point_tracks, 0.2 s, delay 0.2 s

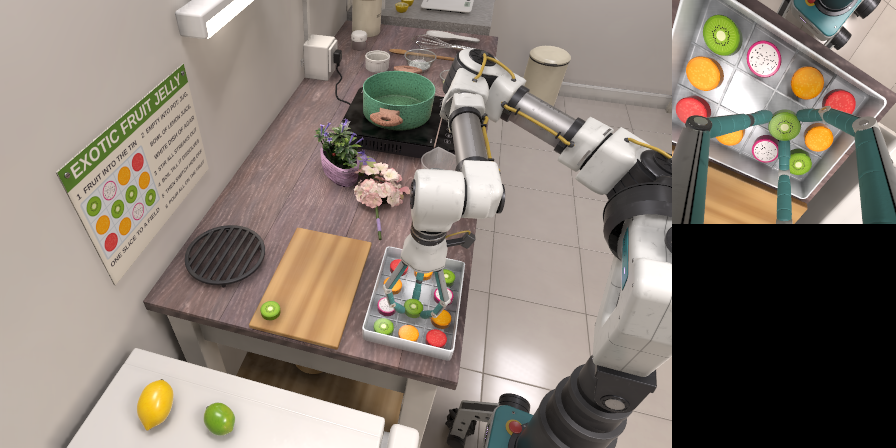R 156 163 948, 0 72 70, -28 67 -69, 34, tips 0 -22 199, 20 12 199, -21 12 199. Base. Camera 808, 0 -72 -69
0: (420.6, 265.4, 0.865)
1: (415.3, 294.5, 0.967)
2: (410.8, 315.7, 0.930)
3: (0.000, -0.022, 0.199)
4: (0.020, 0.012, 0.199)
5: (-0.021, 0.012, 0.199)
base: (0.000, 0.000, 0.000)

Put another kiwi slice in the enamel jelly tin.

0: (419.9, 270.0, 0.873)
1: (414.1, 301.1, 0.970)
2: (410.8, 316.6, 0.943)
3: (0.000, -0.018, 0.198)
4: (0.015, 0.009, 0.198)
5: (-0.016, 0.008, 0.198)
